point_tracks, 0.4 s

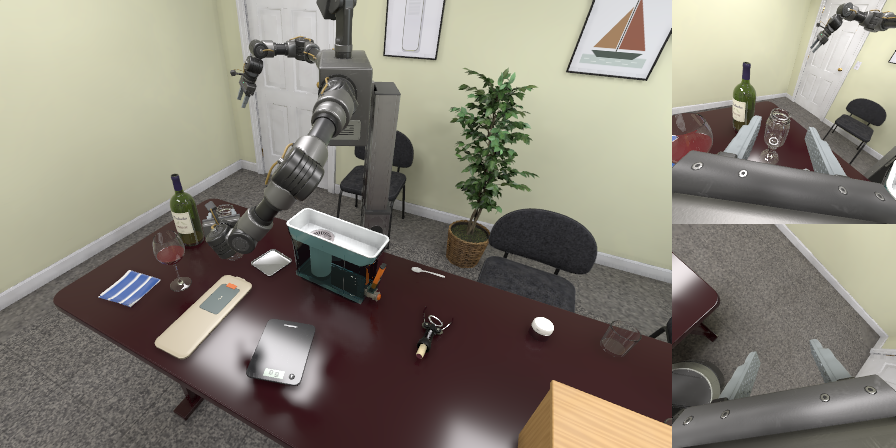R -509 -661 1852, -46 68 57, -43 -73 52, 70. L -378 -31 1137, -31 -39 87, 95 -18 26, 62. Base. Camera 1722, 2 -82 -57
0: (247.6, 80.2, 1.784)
1: (243.1, 105.2, 1.829)
2: (238.3, 96.1, 1.876)
10: (222.1, 228.3, 1.034)
11: (233.8, 211.6, 1.148)
12: (208.1, 215.9, 1.127)
base: (0.000, 0.000, 0.000)

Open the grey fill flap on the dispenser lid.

0: (247.6, 80.2, 1.784)
1: (243.1, 105.2, 1.829)
2: (238.3, 96.1, 1.877)
10: (230.6, 229.4, 1.055)
11: (232.8, 216.8, 1.172)
12: (208.6, 224.3, 1.135)
base: (0.000, 0.000, 0.001)
